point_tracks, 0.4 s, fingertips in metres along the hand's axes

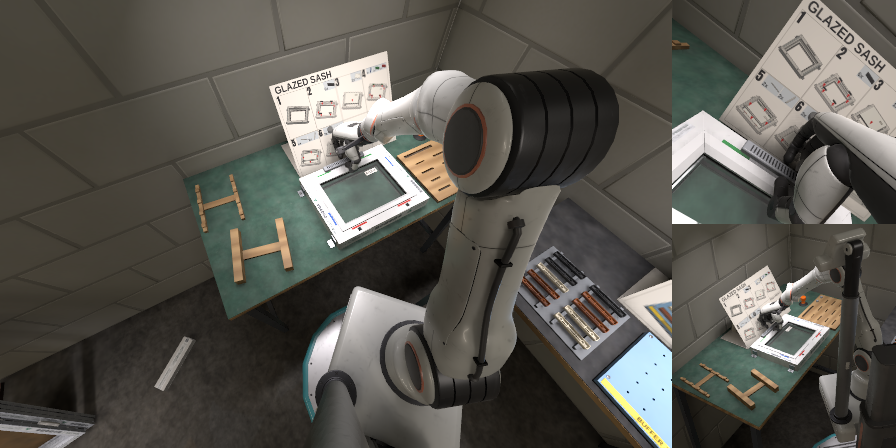R 31 -219 869, -1 48 88, -49 -76 42, 14, tips 25 42 153, 24 92 156, 9 61 100, -14 59 86, -31 57 78. Base. Camera 698, 0 -48 -87
0: (345.2, 134.8, 0.764)
1: (346.2, 164.8, 0.862)
2: (341.4, 158.7, 0.876)
3 thumb: (0.025, 0.042, 0.153)
4 index: (0.024, 0.092, 0.156)
5 middle: (0.009, 0.061, 0.100)
6 ring: (-0.014, 0.059, 0.086)
7 little: (-0.031, 0.057, 0.078)
base: (0.000, 0.000, 0.000)

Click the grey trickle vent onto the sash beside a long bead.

0: (345.9, 131.8, 0.746)
1: (347.9, 163.9, 0.840)
2: (342.6, 157.5, 0.857)
3 thumb: (0.024, 0.040, 0.155)
5 middle: (0.009, 0.062, 0.105)
6 ring: (-0.014, 0.057, 0.094)
7 little: (-0.030, 0.056, 0.083)
